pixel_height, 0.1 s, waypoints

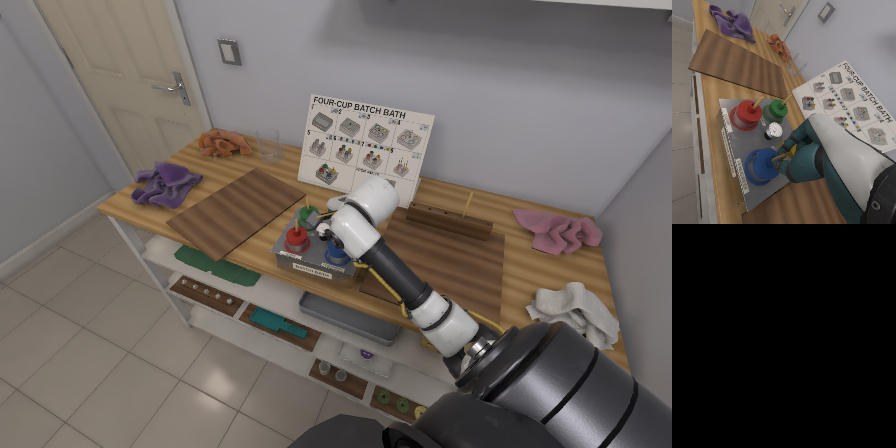R 5 535 505, -2 100 5, -37 -6 93, 0, tips 15 37 125, 16 57 127, 6 44 66, -10 42 59, -21 40 54. Base. Head -37 45. Camera 695, 0 70 71, 100 0 0

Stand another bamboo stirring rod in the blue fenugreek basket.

R338233161500500500513t500491500i499509499m500500503r500500502l500499503 B500500500 E502501
